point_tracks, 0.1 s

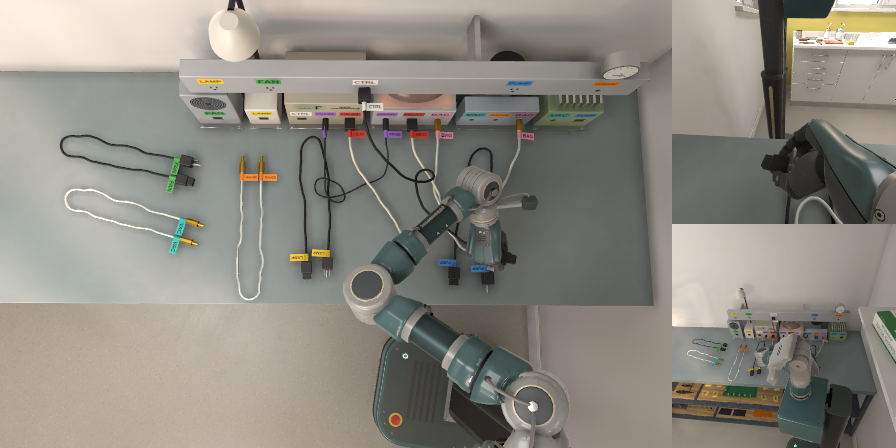R 389 74 1196, 55 27 79, -25 96 -15, 9, tips 13 30 124, 17 64 125, 7 44 67, -10 40 59, -21 40 54. Base. Camera 2125, 0 -13 -99
0: (485.9, 242.9, 1.102)
1: (503.6, 249.0, 1.199)
2: (501.1, 261.1, 1.194)
3: (0.013, 0.030, 0.124)
4: (0.017, 0.064, 0.125)
5: (0.007, 0.044, 0.067)
6: (-0.010, 0.040, 0.059)
7: (-0.021, 0.040, 0.054)
base: (0.000, 0.000, 0.000)

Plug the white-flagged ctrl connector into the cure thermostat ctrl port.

0: (485.4, 249.3, 1.067)
1: (505.7, 252.9, 1.161)
2: (505.2, 261.7, 1.158)
3: (0.020, 0.064, 0.109)
4: (0.021, 0.031, 0.109)
5: (0.007, 0.044, 0.064)
6: (-0.010, 0.041, 0.057)
7: (-0.021, 0.041, 0.052)
